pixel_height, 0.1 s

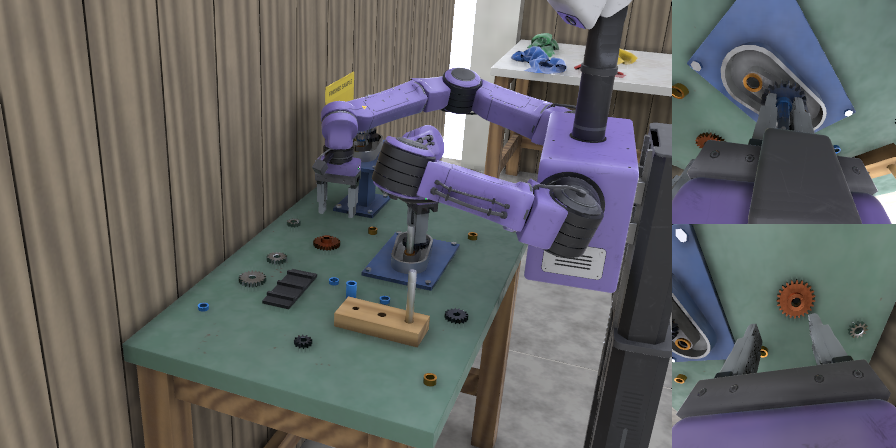R 19 714 1637, 0 100 0, -96 0 29, 61. L 196 739 1559, 1 100 0, 32 0 -95, 21. Base. Camera 807, 1 42 91, 100 -2 0

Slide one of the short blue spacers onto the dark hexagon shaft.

R336208092 L415234068500500500510
